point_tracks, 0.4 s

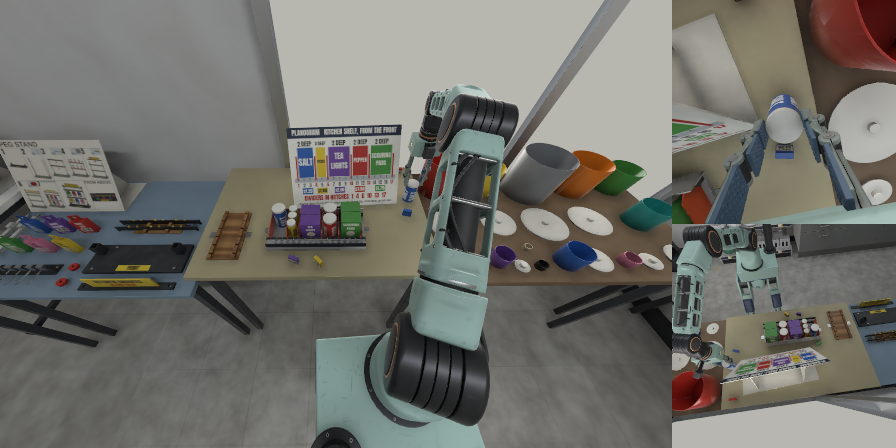R 302 -171 868, 1 63 78, 100 -1 0, 45. Base. Camera 1478, 0 -62 -78
0: (422.1, 151.7, 0.774)
1: (404.6, 178.9, 0.868)
2: (421.3, 178.7, 0.868)
base: (0.000, 0.000, 0.000)

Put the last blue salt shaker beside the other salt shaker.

0: (424.5, 136.8, 0.712)
1: (406.0, 167.9, 0.806)
2: (422.7, 167.7, 0.806)
